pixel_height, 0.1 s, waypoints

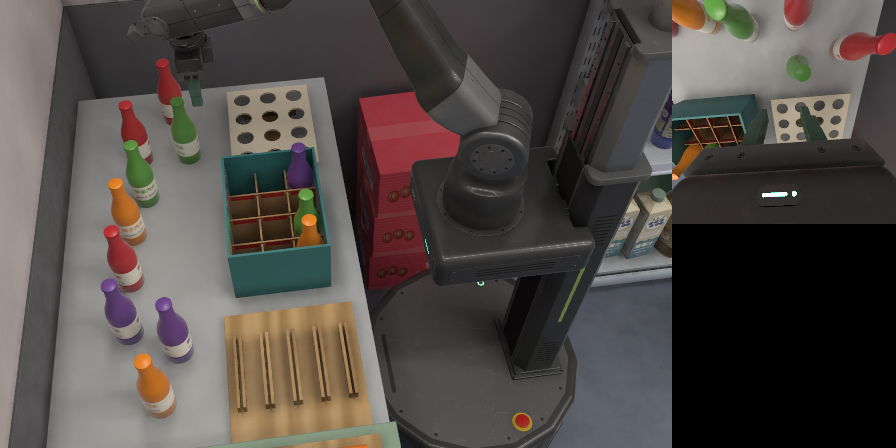R -275 1025 1110, 0 100 0, -14 0 99, 46. Base. Camera 1238, 0 79 61, 100 0 0

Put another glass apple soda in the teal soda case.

R174086198500500500500 B500500500
